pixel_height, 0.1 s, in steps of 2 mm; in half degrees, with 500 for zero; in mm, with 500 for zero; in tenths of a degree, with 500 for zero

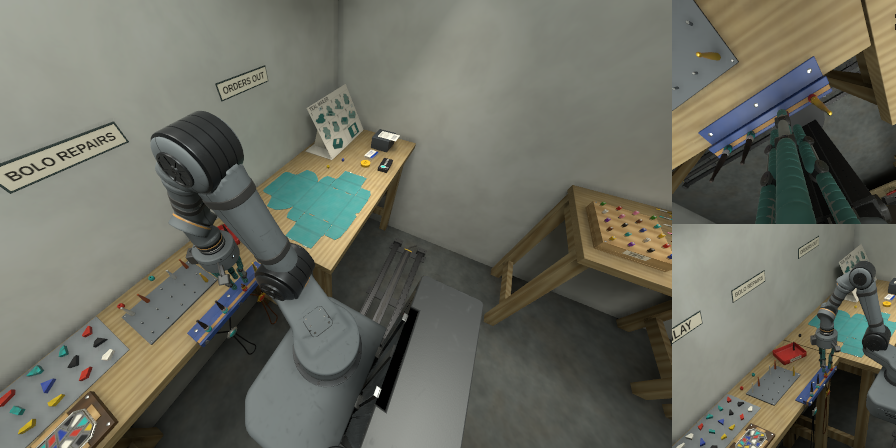R -316 666 341, 0 100 1, 34 -1 94, 28. Base. Camera 1598, 0 75 66, 100 0 0

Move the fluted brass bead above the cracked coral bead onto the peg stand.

R241283453499500499500 B500500500
